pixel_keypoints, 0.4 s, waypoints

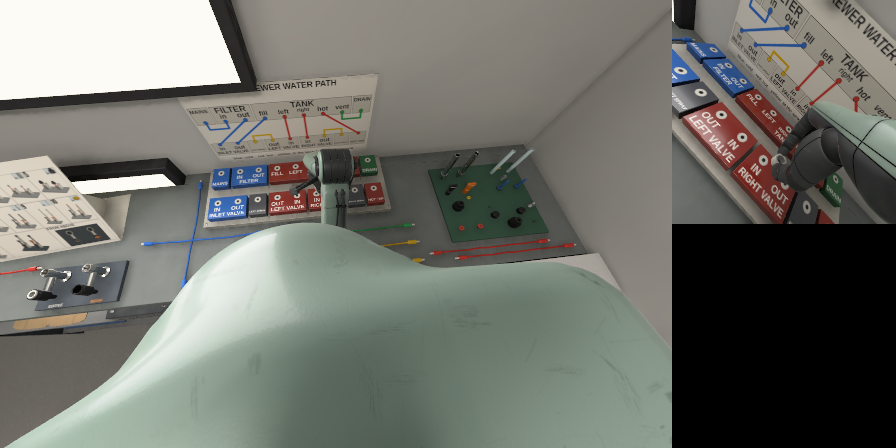R -59 -128 726, 2 40 91, -35 -86 38, 5, tips 20 38 148, 21 71 150, 8 54 76, -14 51 68. Base. Camera 1641, 0 -41 -91

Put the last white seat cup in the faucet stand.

R422421474435458482433453474t501509498i501492497m500500500r500500500 B500500500
